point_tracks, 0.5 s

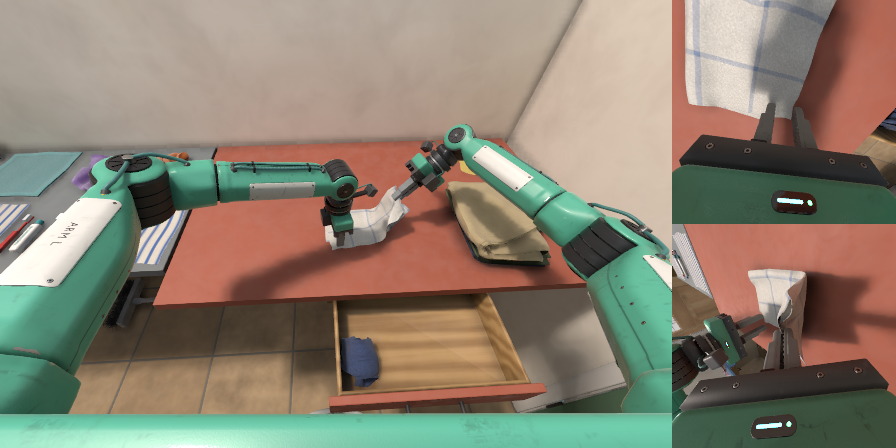R 175 -78 763, -68 61 41, 68 34 65, 2. L 8 39 759, 1 66 75, 25 72 -64, 24. Base. Head 0 48. Camera 1445, 0 -66 -75
0: (431.8, 166.2, 0.714)
1: (394.5, 193.8, 0.756)
2: (398.7, 197.0, 0.770)
10: (337.7, 206.6, 0.669)
11: (339.7, 242.7, 0.745)
12: (335.7, 231.0, 0.773)
base: (0.000, 0.000, 0.000)
head: (-0.001, 0.839)

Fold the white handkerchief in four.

0: (431.7, 166.1, 0.714)
1: (394.7, 194.0, 0.757)
2: (398.5, 196.9, 0.770)
10: (335.1, 211.2, 0.685)
11: (337.4, 246.1, 0.761)
12: (333.5, 234.4, 0.789)
base: (0.000, 0.000, -0.001)
head: (-0.003, 0.839)
